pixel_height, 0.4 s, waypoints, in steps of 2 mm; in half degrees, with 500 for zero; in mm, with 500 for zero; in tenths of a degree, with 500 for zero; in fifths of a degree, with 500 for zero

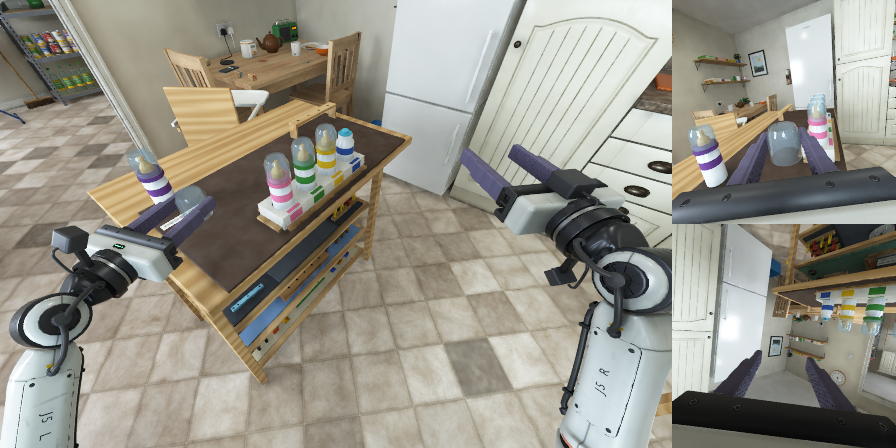R 267 239 394, -15 7 99, -99 0 -15, 80. L -275 334 385, 28 8 96, 96 0 -28, 55. Base. Head 0 46. Camera 1351, 0 72 70, 100 0 0

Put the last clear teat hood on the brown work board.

R492155556 L201223482500500500485 B500500500
